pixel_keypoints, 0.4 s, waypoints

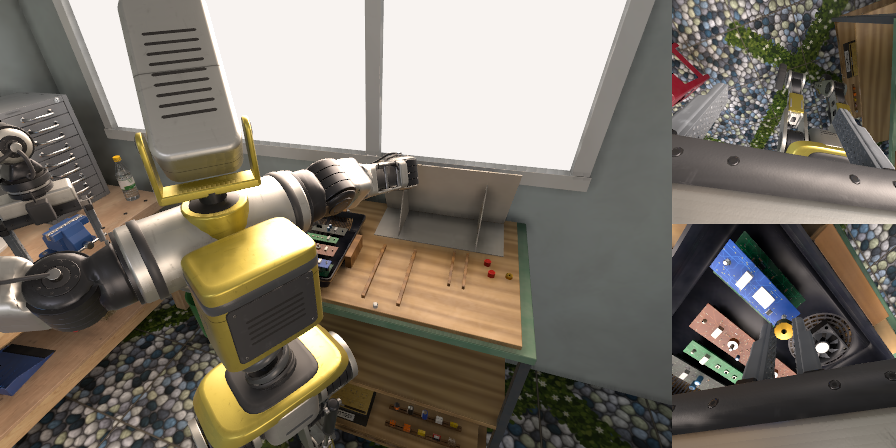R -105 73 1102, 5 83 56, -77 39 -50, 19. L -518 43 699, 5 83 56, 79 -37 48, 110. Base. Camera 768, -5 -83 -56

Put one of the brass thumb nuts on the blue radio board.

R461493510470539507461545511 L198450500267513500190553501 B500500500
